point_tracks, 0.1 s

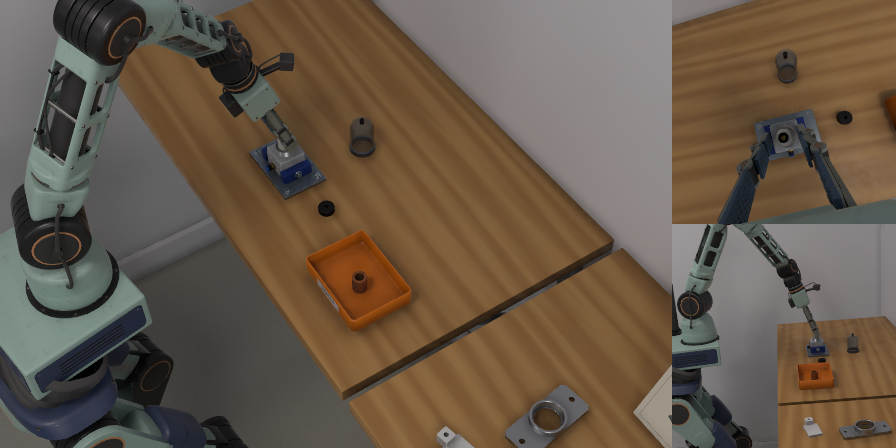R -100 -166 1946, 33 44 83, 53 64 -55, 44. Camera 1499, -3 -63 -78
0: (254.6, 96.7, 1.845)
1: (271.8, 121.8, 1.963)
2: (289.4, 142.6, 1.928)

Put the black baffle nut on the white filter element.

0: (255.4, 85.8, 1.820)
1: (271.2, 110.9, 1.940)
2: (290.9, 134.7, 1.900)
